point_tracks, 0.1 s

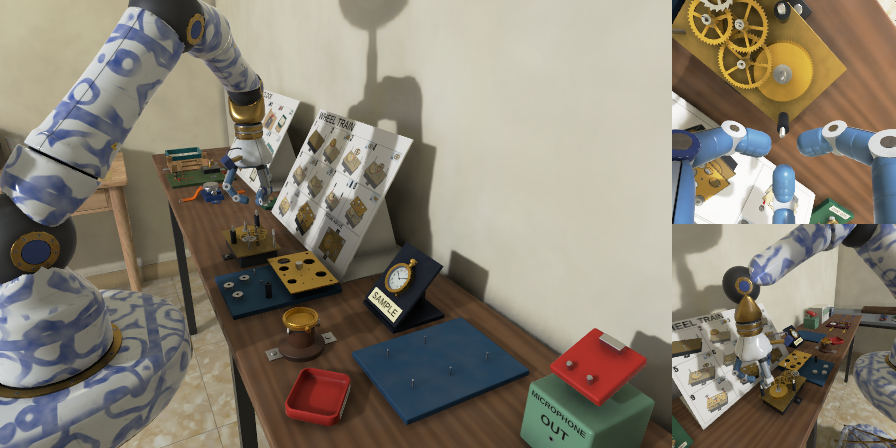R -184 -49 1034, 1 92 38, -63 -29 72, 23, tips 0 -20 133, 17 10 133, -17 10 133. Base. Camera 1303, -1 -92 -38
0: (249.6, 149.4, 0.988)
1: (258.9, 203.8, 1.018)
2: (249.5, 199.0, 1.050)
3: (0.000, -0.020, 0.133)
4: (0.017, 0.010, 0.133)
5: (-0.017, 0.010, 0.133)
base: (0.000, 0.000, 0.000)

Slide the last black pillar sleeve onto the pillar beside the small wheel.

0: (248.8, 139.0, 0.968)
1: (257.7, 195.1, 0.996)
2: (249.3, 189.9, 1.031)
5: (-0.018, 0.010, 0.133)
